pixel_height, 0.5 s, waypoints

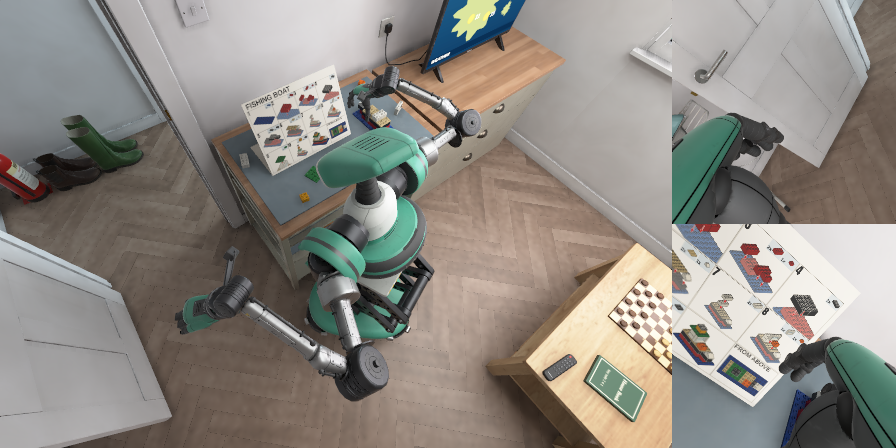R 126 826 932, 0 100 1, -62 -1 79, 80, tips 15 -1 124, 24 94 126, 6 95 126, -10 40 66, -21 39 60. L -280 789 152, 0 100 -1, 100 1 9, 96, tips 15 12 123, 21 -106 124, 4 -106 125, -13 -107 122, -28 -104 102. Base. Camera 1054, 4 88 46, 100 -4 0

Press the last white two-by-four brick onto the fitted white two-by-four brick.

R311112281498500501500t500500500i500500500m500500500r500500500l500500500 L211312265
